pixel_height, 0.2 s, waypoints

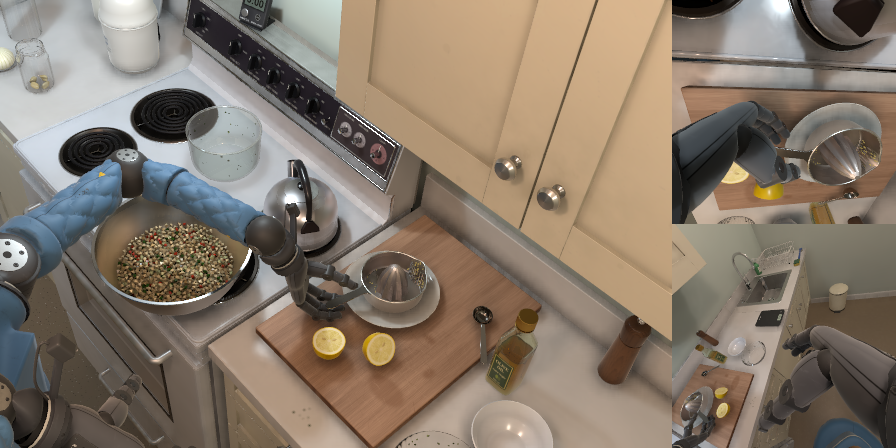R -160 853 464, 40 62 68, 65 33 -68, 96, tips 17 -13 122, 29 106 124, 6 107 125, -18 107 121. L 84 1203 943, 94 32 -10, 32 -95 -3, 44, tips 17 -16 124, 26 -77 125, 6 -78 125, -15 -77 121. Camera 1272, 4 73 68, 100 -6 0

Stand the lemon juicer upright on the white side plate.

R160422419500500500500 L334289072500500501513t500506500i500493500m500494500r499493500
